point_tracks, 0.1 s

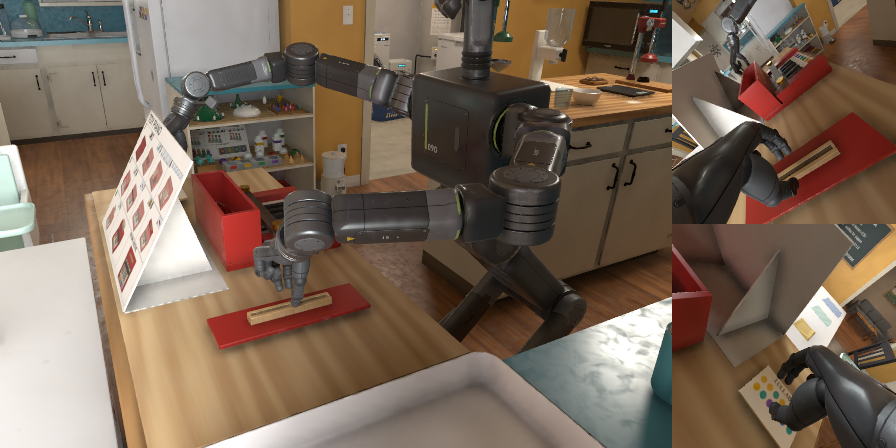R -432 -150 1390, -1 91 42, -69 30 -66, 34, tips 15 22 124, 23 71 125, 6 71 125, -10 40 66, -22 39 60. L -80 115 908, -5 87 49, 45 46 -77, 34, tips 16 -23 124, 24 -72 126, 7 -72 126, -10 -40 66, -22 -39 59. Base. Camera 1416, 1 -91 -42
0: (165.1, 121.1, 1.340)
1: (180.0, 163.8, 1.408)
2: (161.7, 168.5, 1.372)
3: (0.015, 0.022, 0.124)
4: (0.023, 0.071, 0.125)
5: (0.006, 0.071, 0.125)
6: (-0.010, 0.040, 0.066)
7: (-0.022, 0.039, 0.060)
10: (288.8, 229.8, 0.850)
11: (294.4, 299.1, 0.888)
12: (282.4, 281.6, 0.929)
13: (0.016, -0.023, 0.124)
14: (0.024, -0.072, 0.126)
15: (0.007, -0.072, 0.126)
16: (-0.010, -0.040, 0.066)
17: (-0.022, -0.039, 0.059)
base: (0.000, 0.000, 0.000)

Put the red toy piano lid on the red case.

0: (159.5, 128.0, 1.361)
1: (175.2, 170.5, 1.425)
2: (155.0, 173.9, 1.398)
7: (-0.021, 0.039, 0.059)
10: (288.7, 229.5, 0.850)
11: (294.3, 298.9, 0.887)
12: (282.4, 281.4, 0.929)
15: (0.007, -0.072, 0.125)
17: (-0.021, -0.039, 0.059)
